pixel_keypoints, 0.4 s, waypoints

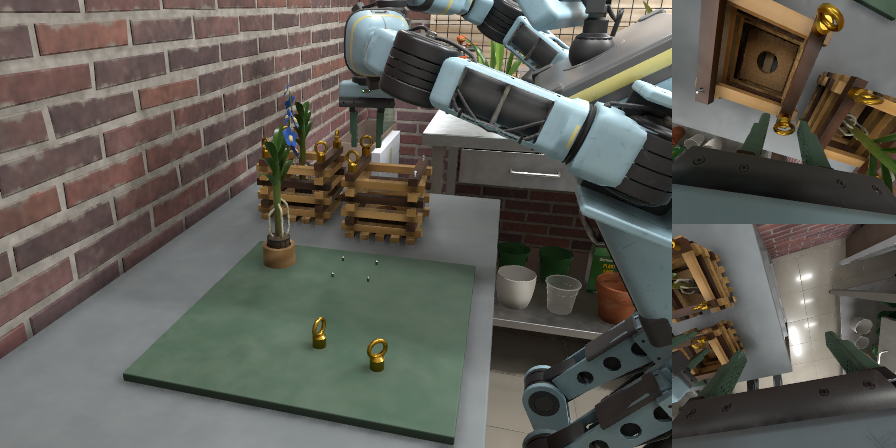R 125 -365 1332, 0 93 36, 29 -35 89, 110. L 64 -173 1179, 0 93 36, -99 -5 13, 40. Base. Camera 433, 0 -93 -36

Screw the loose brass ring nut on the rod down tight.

R554188500 L531287499520378479538371520 B500500500
